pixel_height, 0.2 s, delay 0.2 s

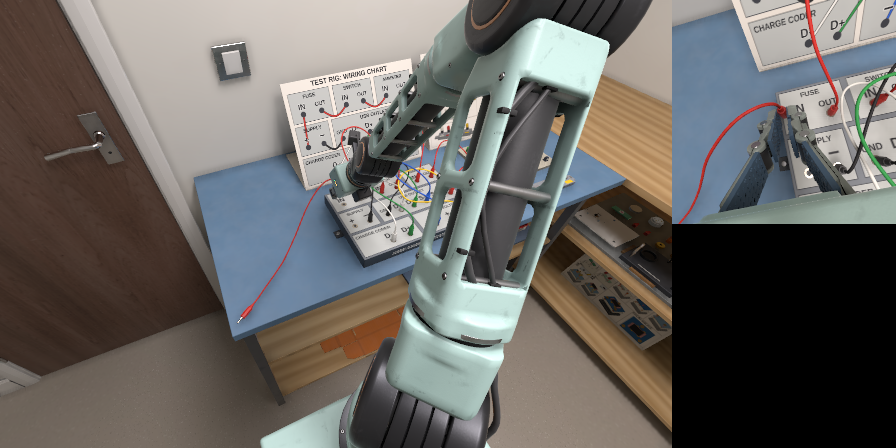R 7 580 625, -24 80 55, 90 -2 43, 10. Base. Camera 684, 0 75 66, 100 0 0

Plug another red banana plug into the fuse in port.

R346193088500502501490 B500500500
